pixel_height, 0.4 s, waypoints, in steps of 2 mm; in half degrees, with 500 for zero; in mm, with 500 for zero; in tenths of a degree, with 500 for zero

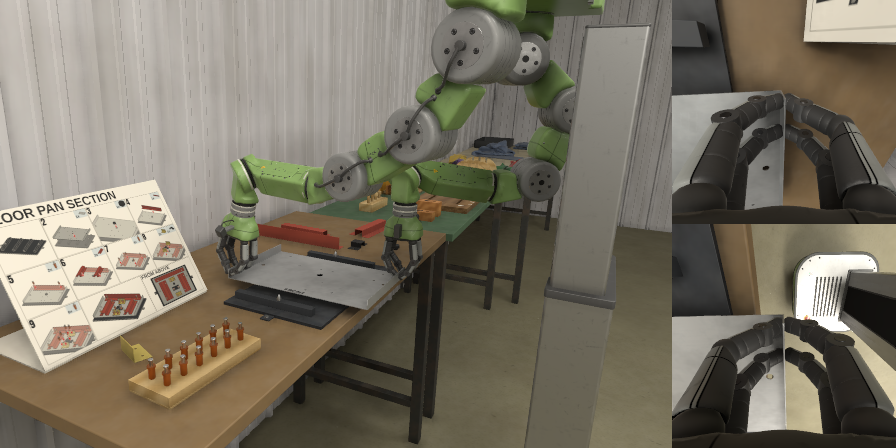R 175 458 1209, 0 100 0, 89 0 -45, 0, tips 18 -6 146, 18 6 147, -18 6 146, -18 -6 146. L -249 456 1213, -18 98 10, -87 -21 45, 0, tips 18 4 146, 18 -6 145, -18 -6 145, -18 4 146. Base. Camera 1352, 1 27 96, 100 -2 0

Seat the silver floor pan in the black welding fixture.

R400270449500500500500t500529479i500456464m500457465r500541467 L233266449500501500500t500470478i500541468m500540468r500459466 B500500500
